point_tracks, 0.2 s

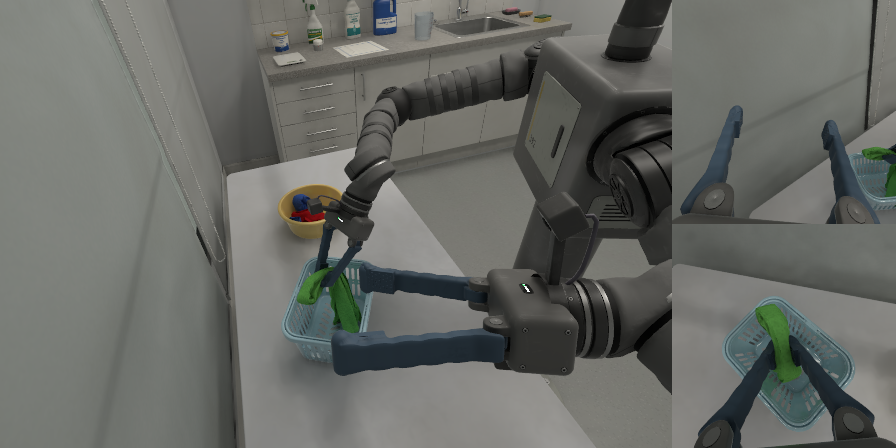R -26 117 759, -37 89 28, -63 -46 63, 7. L 23 79 330, -97 1 22, 21 -26 94, 124. Camera 1505, -8 -77 -64
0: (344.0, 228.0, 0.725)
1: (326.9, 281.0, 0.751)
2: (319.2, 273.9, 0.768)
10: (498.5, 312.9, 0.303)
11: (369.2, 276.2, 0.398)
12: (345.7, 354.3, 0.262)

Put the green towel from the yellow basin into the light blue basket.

0: (346.4, 245.8, 0.757)
1: (330.0, 296.2, 0.781)
2: (322.3, 288.9, 0.799)
